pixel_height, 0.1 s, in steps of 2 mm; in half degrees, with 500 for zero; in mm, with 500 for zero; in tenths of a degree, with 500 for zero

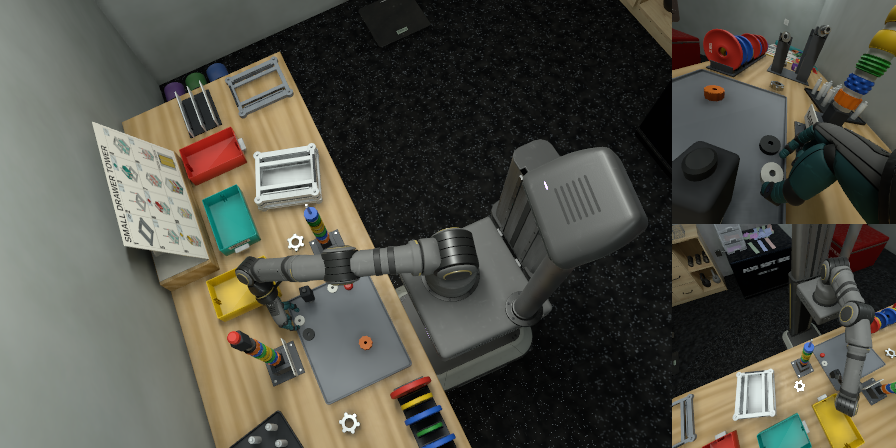R -354 1495 320, 41 91 3, 7 0 -100, 23, tips 13 15 104, 13 64 105, 6 37 62. Base. Camera 2268, -15 92 37, 99 16 0

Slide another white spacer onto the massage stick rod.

R297319379500500500501t500499500i500501500m500500501 B500500500
